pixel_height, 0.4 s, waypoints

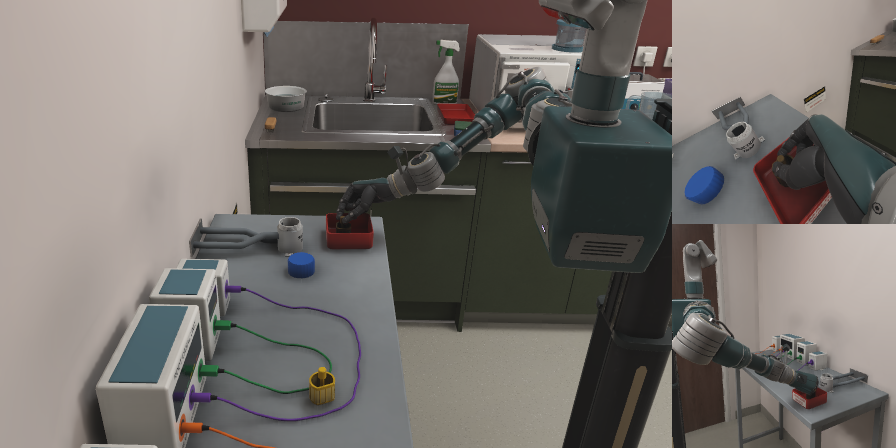R 27 621 1256, -61 64 -47, -61 0 79, 2, tips 15 34 124, 16 57 125, 7 45 63, -10 43 56, -22 42 51. Base. Camera 685, 1 45 89, 100 -2 0

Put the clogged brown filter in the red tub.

R343217062500500500498t502511497i502490497m500500500r500499500l501499500 B500500500
